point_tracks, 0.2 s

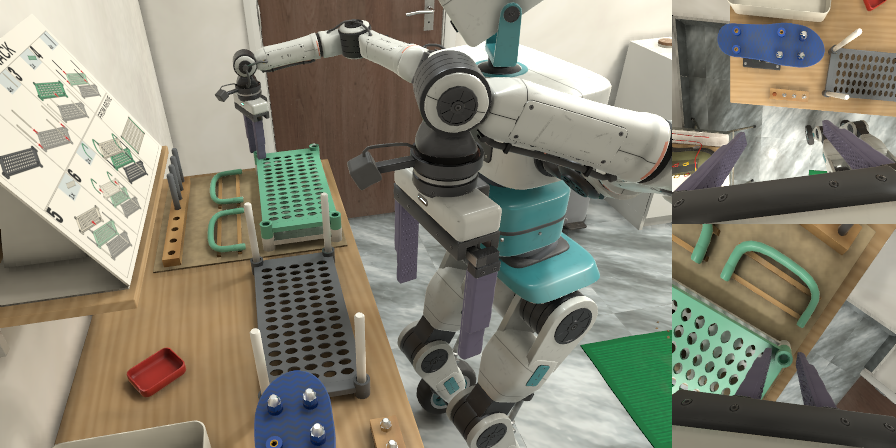R -228 -211 1594, 5 83 56, -54 -45 71, 41. L 116 95 638, 5 83 56, -39 -50 77, 128. Base. Camera 786, -5 -83 -56
0: (250.9, 111.5, 1.527)
1: (261.3, 154.1, 1.572)
2: (252.1, 146.6, 1.616)
10: (440.9, 219.0, 0.571)
11: (404.1, 268.8, 0.695)
12: (471.8, 347.7, 0.581)
base: (0.000, 0.000, 0.000)

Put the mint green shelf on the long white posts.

0: (251.0, 111.4, 1.527)
1: (258.1, 151.4, 1.587)
2: (255.1, 149.0, 1.601)
